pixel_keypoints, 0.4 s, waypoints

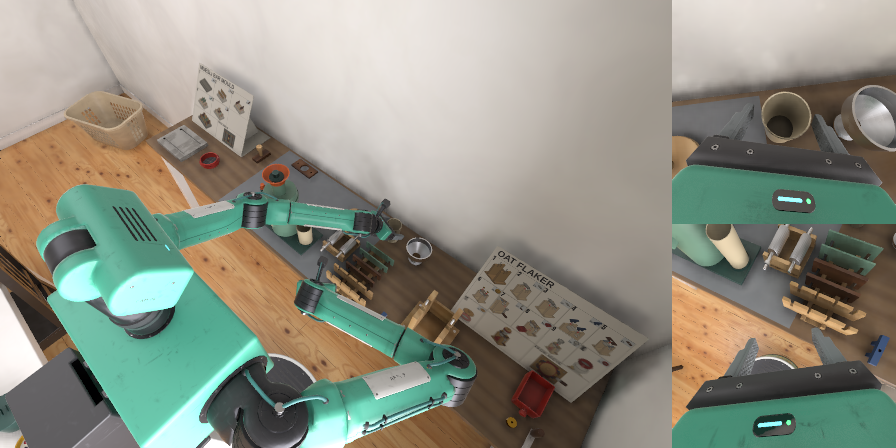R -50 200 1097, 8 5 100, 99 9 -8, 80. L 224 15 1327, 66 10 75, 47 71 -52, 86. Base. Camera 1158, -1 -58 -81

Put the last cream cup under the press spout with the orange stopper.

R478599500 L539500500560511511553497489 B500500500
